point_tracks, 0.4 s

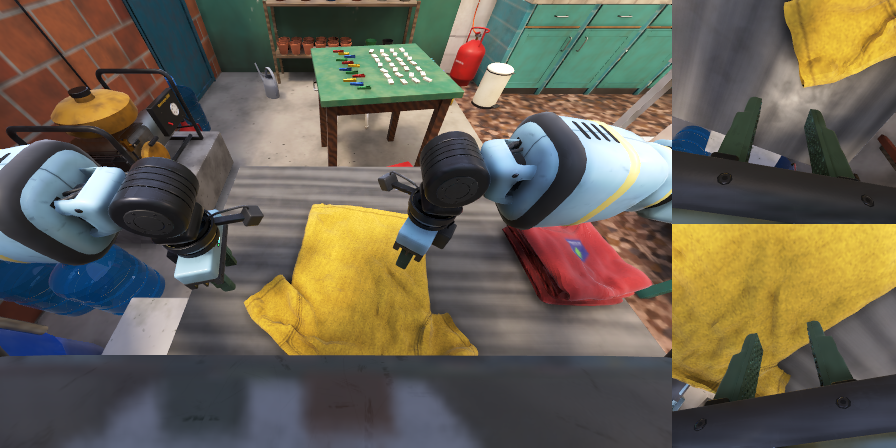R 143 57 444, 0 59 80, 57 -66 49, 42. L -204 93 425, -1 59 81, 21 79 -57, 41. Base. Head 0 54. Camera 504, 0 -59 -81
0: (426.9, 214.0, 0.348)
1: (400.2, 263.6, 0.429)
2: (413.3, 241.0, 0.460)
10: (196.6, 238.4, 0.328)
11: (226.6, 287.4, 0.408)
12: (228.6, 258.0, 0.443)
base: (0.000, 0.000, 0.000)
head: (0.001, 0.944)

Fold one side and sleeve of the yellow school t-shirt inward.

0: (392.1, 191.0, 0.384)
1: (370.8, 237.6, 0.470)
2: (390.0, 223.7, 0.491)
10: (216.1, 240.6, 0.337)
11: (245.4, 286.9, 0.418)
12: (240.1, 259.7, 0.451)
head: (0.001, 0.941)
